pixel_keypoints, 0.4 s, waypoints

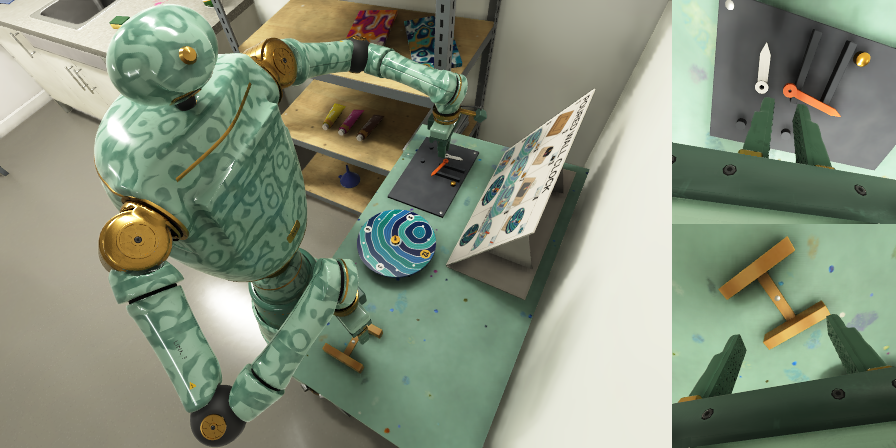R 31 213 835, 16 55 82, -60 -60 53, 80. L 309 -213 1108, 18 55 81, -48 77 -42, 20. Base. Camera 903, -18 -55 -82

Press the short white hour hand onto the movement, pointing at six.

R505613500 L611333516607388514611374515 B500500500
